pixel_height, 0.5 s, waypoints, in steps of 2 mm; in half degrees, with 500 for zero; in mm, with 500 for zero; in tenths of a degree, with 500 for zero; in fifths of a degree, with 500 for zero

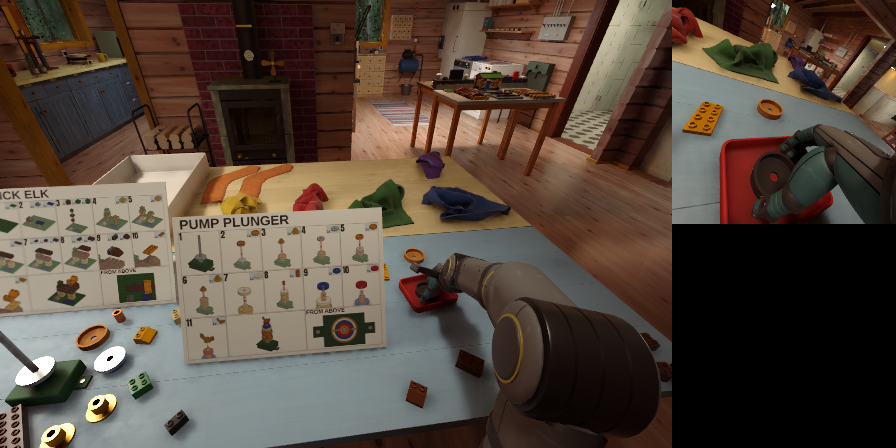R 235 555 527, -26 95 15, 51 0 86, 65, tips 13 0 105, 20 78 105, 5 78 105. Base. Head -5 34. Camera 1357, 0 56 83, 100 0 0

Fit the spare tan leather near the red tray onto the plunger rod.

R426258428500500500504t500498500i500502500m500502500 B500500500 E501500
